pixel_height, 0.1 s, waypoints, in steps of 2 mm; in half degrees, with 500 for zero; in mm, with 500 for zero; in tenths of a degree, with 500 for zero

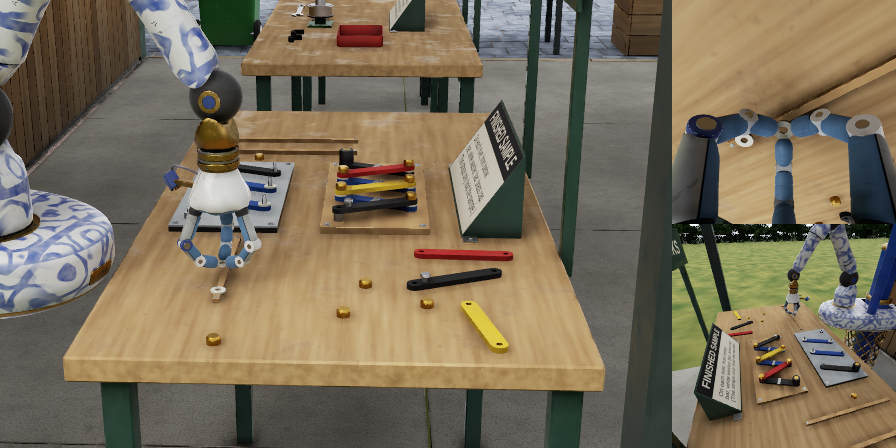R -166 605 1523, 1 100 0, 89 0 46, 16, tips 0 -16 132, 14 8 132, -14 8 132. Base. Camera 1491, 0 34 94, 100 0 0

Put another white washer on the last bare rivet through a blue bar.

R217244453500501500486t500502498i497498498m503498498
